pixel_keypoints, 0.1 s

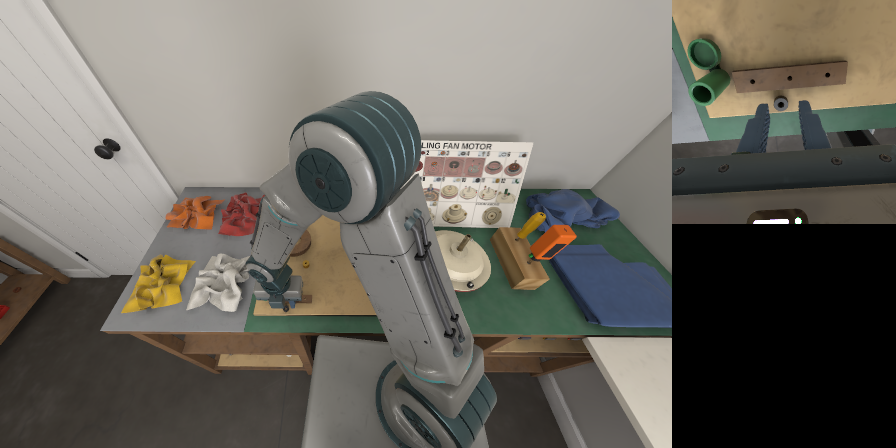R -140 220 684, 0 64 77, 100 0 -1, 30. Base. Camera 716, 0 -64 -77

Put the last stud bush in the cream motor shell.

R442590513441620511458620511 B500500500
